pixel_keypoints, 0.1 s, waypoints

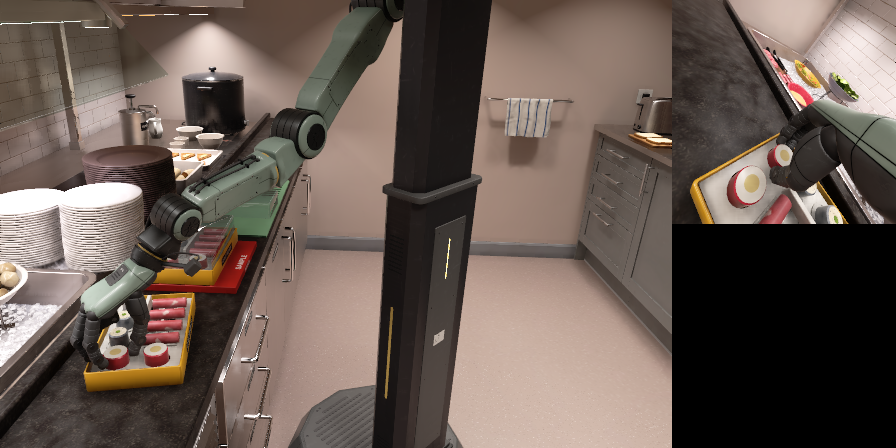R -389 227 936, -8 94 33, -79 14 -59, 37, tips 19 28 149, 31 82 150, 9 85 150, -14 51 69. Base. Camera 1510, 2 -93 -37

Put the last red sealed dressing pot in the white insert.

R277599500296683498266695502t500500500i500501500m500501501r500500500 B501500501
